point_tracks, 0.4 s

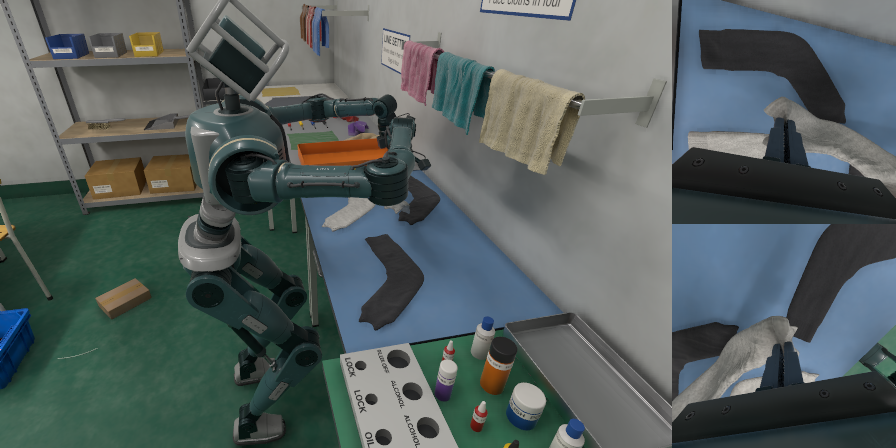R 176 -75 1143, -1 86 51, -55 42 -72, 4. L 210 -211 1357, 25 81 54, 18 51 -84, 3. Base. Camera 1472, 0 -86 -52
0: (398.3, 159.5, 1.082)
1: (396.2, 196.3, 1.152)
2: (392.7, 199.3, 1.135)
10: (388.7, 131.0, 1.293)
11: (395.7, 164.2, 1.347)
12: (393.6, 161.7, 1.367)
base: (0.000, 0.000, 0.000)

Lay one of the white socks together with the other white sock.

0: (394.9, 158.0, 1.092)
1: (393.2, 194.5, 1.162)
2: (389.5, 197.6, 1.144)
10: (385.8, 130.2, 1.302)
11: (393.2, 163.1, 1.356)
12: (391.1, 160.5, 1.377)
